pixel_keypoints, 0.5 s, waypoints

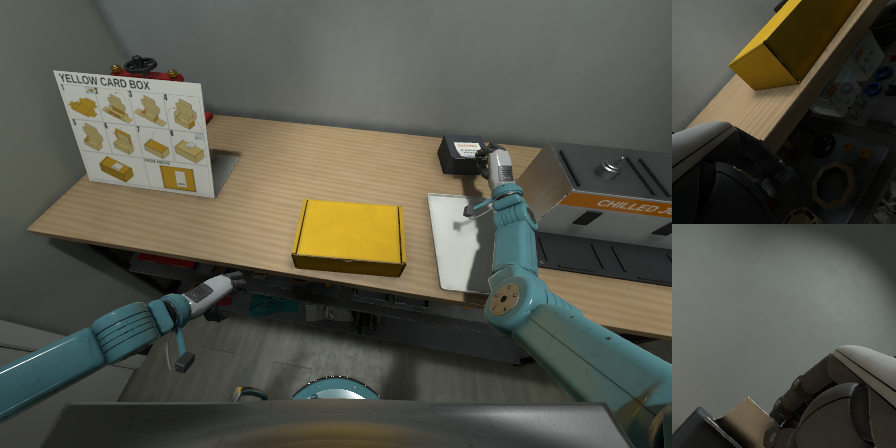R 407 -185 710, 4 -43 90, 2 -90 -43, 0, tips 15 44 123, 21 55 125, 5 55 125. L -241 183 592, 7 48 87, -49 78 -39, 52, tips 15 -13 124, 21 -81 126, 4 -80 125. Base. Head 0 54. Camera 1330, 0 -58 -81

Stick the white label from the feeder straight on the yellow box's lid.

R687411377655407402658390397t500505498i500496499m500498499 L371595500388633503406596498t499499500i500500500m500500500 B500500500
